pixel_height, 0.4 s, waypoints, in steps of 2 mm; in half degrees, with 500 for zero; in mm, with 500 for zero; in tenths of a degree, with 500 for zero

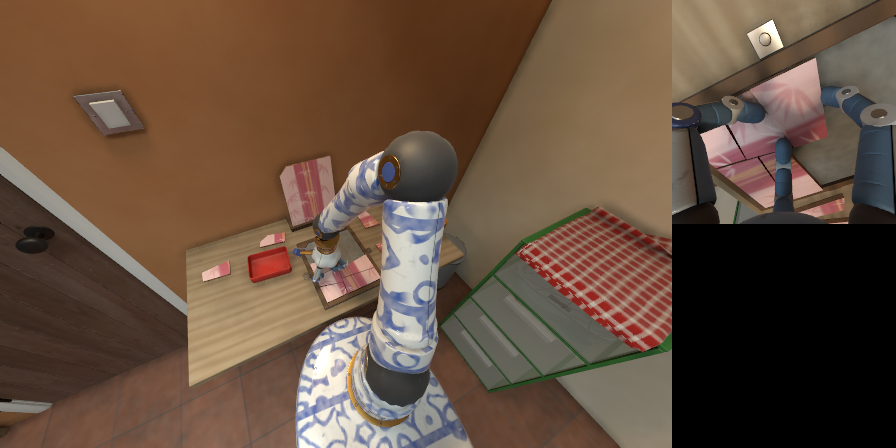R -34 682 409, -4 100 8, 49 -4 87, 53, tips 0 -28 131, 41 24 147, -25 14 133. Base. Camera 1499, 0 74 68, 100 0 0

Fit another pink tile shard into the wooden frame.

R325269408500500500509t500502499i515509499m501501500
